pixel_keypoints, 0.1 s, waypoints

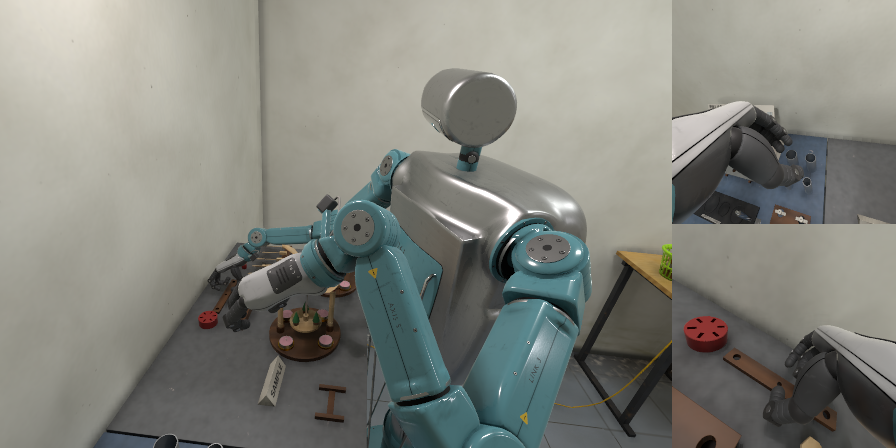R -379 233 1193, -8 99 10, -100 -8 -3, 20, tips 16 22 106, 17 71 108, 6 44 74. L -117 131 522, -31 60 74, 85 -18 50, 31, tips 15 -23 125, 22 -69 125, 4 -70 125. Base. Camera 784, 7 -89 -44

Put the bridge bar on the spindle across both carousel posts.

R392549506396601502383599505t500500500i500501500m500500499 L437569502439620503404636498t500501500i500499500 B500499500
